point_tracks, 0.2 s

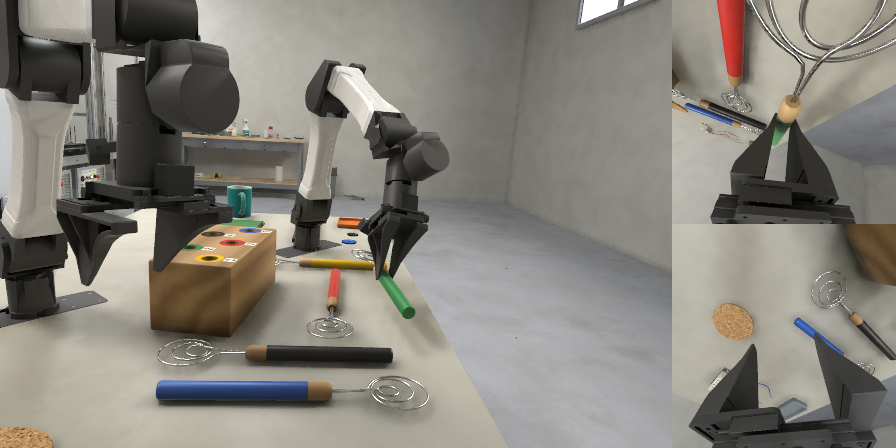R -219 45 478, -7 98 16, 58 -8 81, 75. L 82 85 786, -13 92 -37, 96 21 19, 19. Camera 298, 5 -98 -20
0: (123.4, 149.1, 0.459)
1: (75.6, 274.1, 0.440)
2: (163.6, 259.3, 0.516)
10: (389.2, 209.0, 0.830)
11: (394.0, 275.3, 0.790)
12: (372.6, 271.0, 0.783)

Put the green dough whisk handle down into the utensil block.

0: (123.8, 148.9, 0.459)
1: (76.0, 273.8, 0.440)
2: (164.0, 259.1, 0.517)
10: (391.6, 203.6, 0.823)
11: (391.9, 269.5, 0.781)
12: (376.4, 265.6, 0.775)
